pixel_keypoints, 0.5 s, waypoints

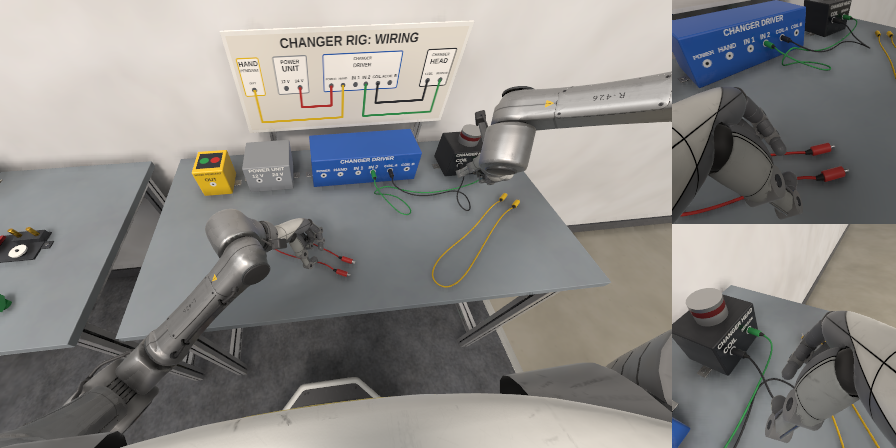R 351 -133 700, -26 12 96, 96 -10 27, 10, tips 17 32 122, 18 70 123, 7 47 80, -11 44 71. L -43 76 658, 49 67 55, -33 73 -60, 10, tips 17 -32 122, 18 -70 123, 7 -47 80, -10 -43 71. Base. Head -7 53. Camera 627, 0 -60 -80

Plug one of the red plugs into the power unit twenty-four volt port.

R671399500626424498637423501t500500499i500499500m500500500r500500499 L464507506488565502493547509t500501500i500500500m500500500r500500500
